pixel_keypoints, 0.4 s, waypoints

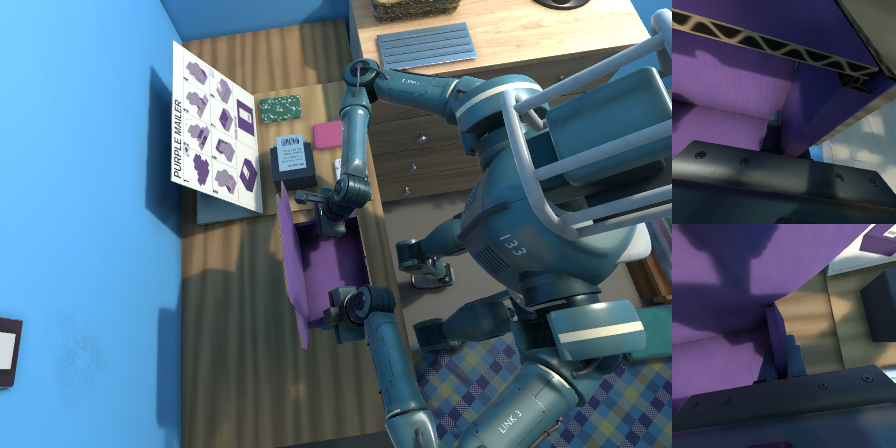R -60 14 970, -45 39 80, -17 -92 35, 9. L -21 228 889, -45 39 80, 17 92 -35, 9. Base. Camera 1822, -5 -35 -94

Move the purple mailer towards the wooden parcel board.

R497478507476513508476502505 L515630508491653508489640505 B501500500
